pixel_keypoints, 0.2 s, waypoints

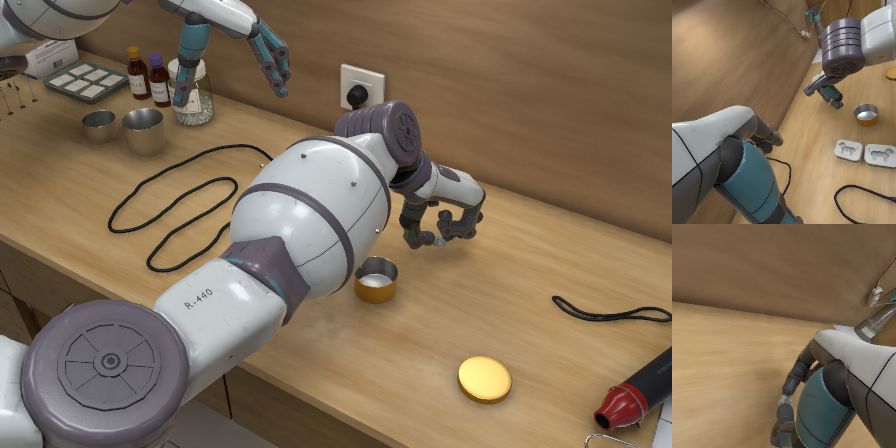R 157 29 987, 0 76 65, 96 -18 21, 5, tips 24 39 133, 27 73 136, 9 55 82. L -152 -193 944, 0 76 65, -97 16 -18, 119, tips 22 14 152, 30 -130 154, 6 -130 154. Camera 691, 0 -76 -65

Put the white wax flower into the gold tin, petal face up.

R607414477592514479604510479t500504499i500497498m500500501 L385179500
